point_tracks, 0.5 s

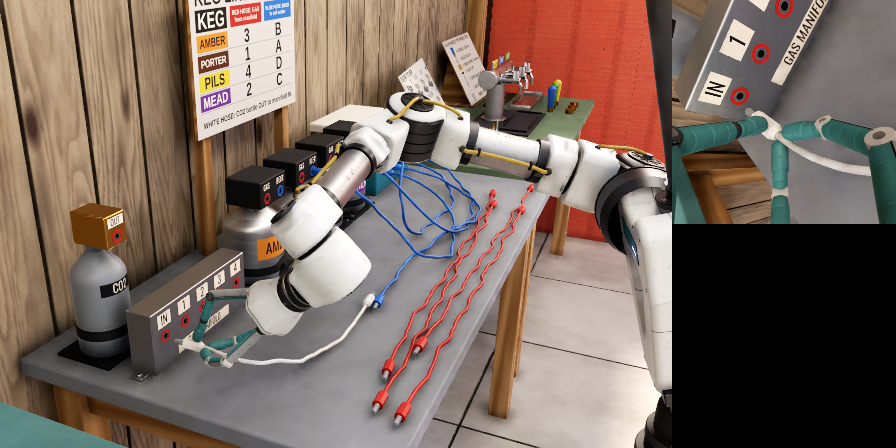R -199 194 1083, -68 48 56, 58 81 1, 13, tips 0 -23 200, 7 1 195, -8 0 195. Base. Camera 643, 0 -93 -37
0: (254.7, 317.0, 1.015)
1: (201.2, 339.4, 1.082)
2: (213.6, 356.6, 1.083)
3: (0.000, -0.023, 0.200)
4: (0.007, 0.001, 0.195)
5: (-0.008, 0.000, 0.195)
base: (0.000, 0.000, 0.000)

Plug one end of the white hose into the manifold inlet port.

0: (238.9, 312.5, 1.015)
1: (192.2, 336.1, 1.089)
2: (203.0, 351.8, 1.087)
3: (0.000, -0.022, 0.199)
4: (-0.006, -0.003, 0.189)
5: (0.006, -0.003, 0.190)
